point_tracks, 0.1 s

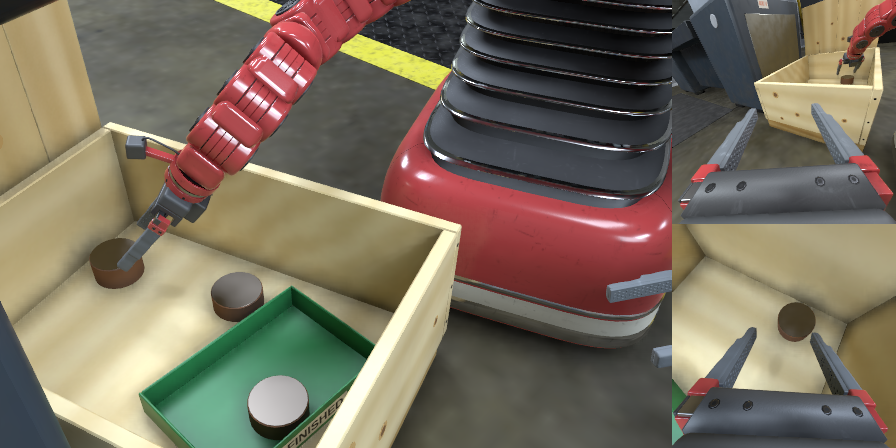R -289 25 949, -64 57 53, 7 -64 77, 80. L 298 95 636, -98 19 -2, -12 -56 82, 80. Camera 791, -1 -77 -64
0: (177.7, 191.2, 0.885)
1: (124.6, 263.6, 0.910)
2: (145.7, 218.4, 0.987)
10: (760.8, 298.0, 0.638)
11: (616.6, 288.3, 0.677)
12: (668.5, 358.6, 0.595)

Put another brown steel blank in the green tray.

0: (162.8, 196.4, 0.903)
1: (109.7, 261.2, 0.937)
2: (140.4, 217.9, 1.012)
10: (760.7, 298.2, 0.638)
11: (616.5, 288.3, 0.677)
12: (668.3, 358.5, 0.595)
